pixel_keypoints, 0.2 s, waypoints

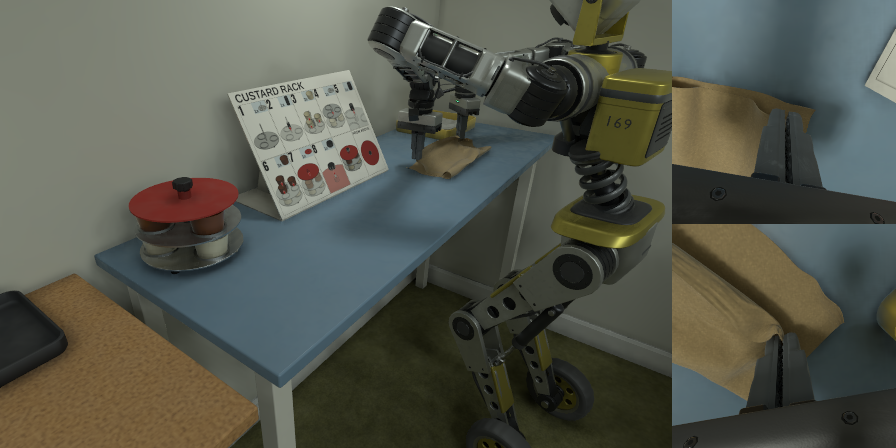R 402 -289 1442, 1 89 46, -25 -44 86, 2. L 228 -195 1258, 1 89 46, -82 -26 51, 2. Base. Camera 463, 0 -89 -46

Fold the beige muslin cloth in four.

R624313507620370510619368504 L579336508571397510581400506 B500500500
